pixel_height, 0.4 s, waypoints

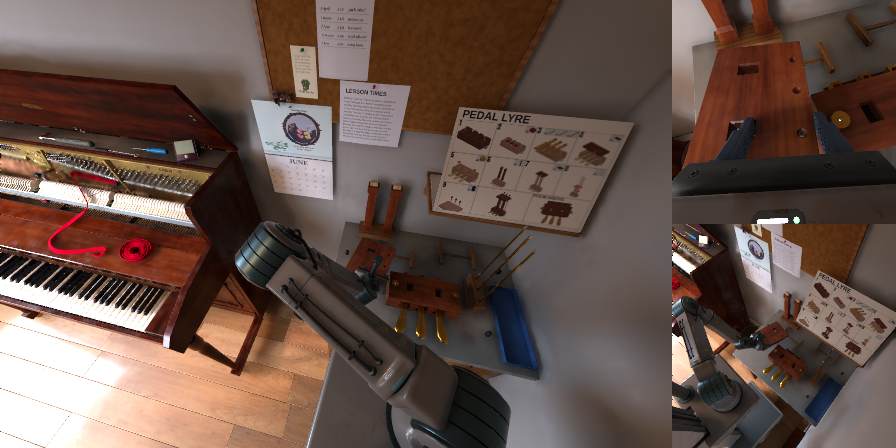R 147 803 438, 33 70 64, 90 -3 -43, 72. Base. Camera 921, 0 76 65, 100 0 0

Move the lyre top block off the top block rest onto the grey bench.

R364290070506478501490 B500500500
